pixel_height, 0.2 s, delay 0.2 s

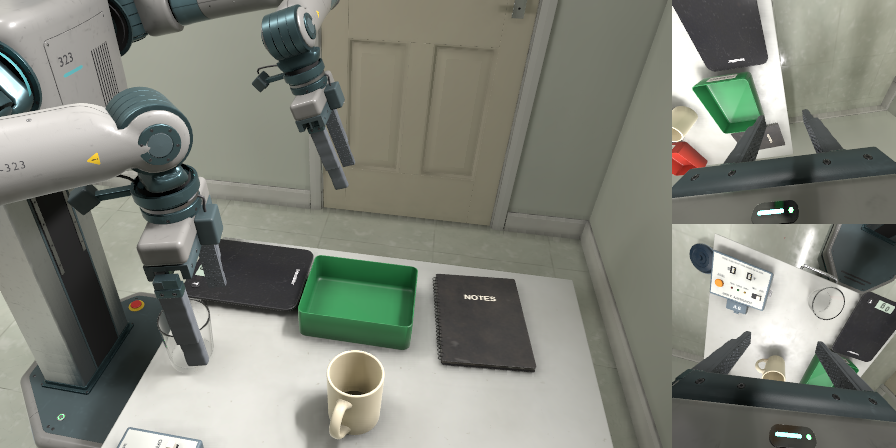R -162 497 474, 8 100 0, -1 0 100, 121. L 16 503 838, 35 94 -5, 18 -1 98, 68. Camera 700, 0 60 80, 100 0 0

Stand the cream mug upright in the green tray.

R303335171501477487496 L343215137491501459475
